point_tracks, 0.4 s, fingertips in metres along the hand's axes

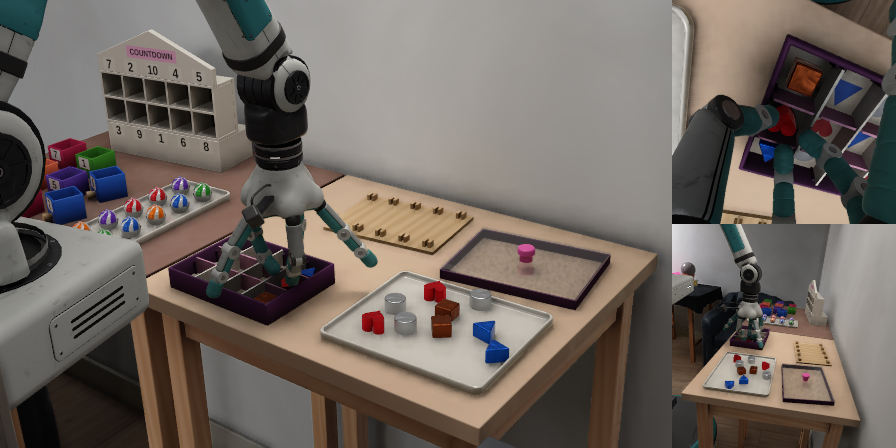R -64 58 1238, 4 91 42, -33 -38 86, 26, tips 0 -20 146, 104 -34 136, 12 18 147, -13 17 147, -104 -34 137. Camera 613, -4 -91 -42
0: (280.0, 182.7, 1.188)
1: (291.1, 275.0, 1.218)
2: (281.1, 260.0, 1.258)
3 thumb: (0.000, -0.020, 0.146)
4 index: (0.104, -0.034, 0.136)
5 middle: (0.012, 0.018, 0.147)
6 ring: (-0.013, 0.017, 0.147)
7 little: (-0.104, -0.034, 0.137)

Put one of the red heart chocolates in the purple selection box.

0: (291.3, 168.1, 1.175)
1: (306.4, 263.9, 1.199)
2: (287.9, 245.3, 1.250)
3 thumb: (0.000, -0.031, 0.147)
4 index: (0.110, -0.036, 0.131)
5 middle: (0.017, 0.023, 0.146)
6 ring: (-0.017, 0.023, 0.147)
7 little: (-0.111, -0.036, 0.131)
